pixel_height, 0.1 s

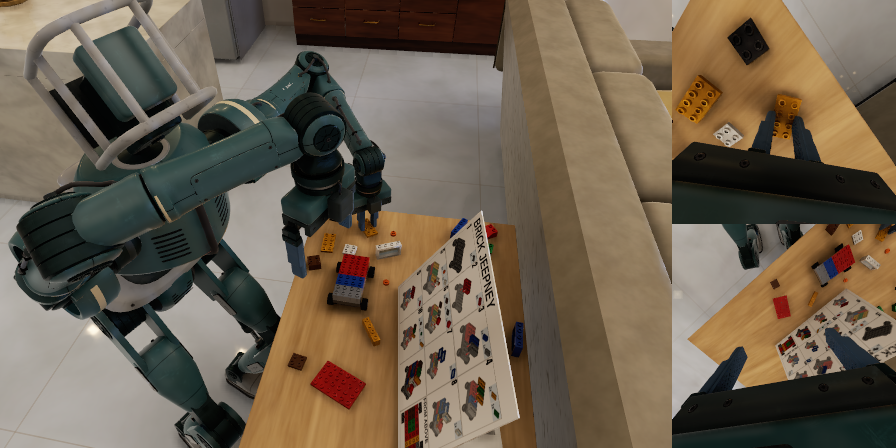R -36 527 493, 0 100 0, 56 0 83, 110. L 57 906 915, 0 100 -1, 92 0 40, 25. Base. Camera 929, -2 70 71, 100 3 0

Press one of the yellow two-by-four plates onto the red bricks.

R322242402 L366220044500490500475 B500500500
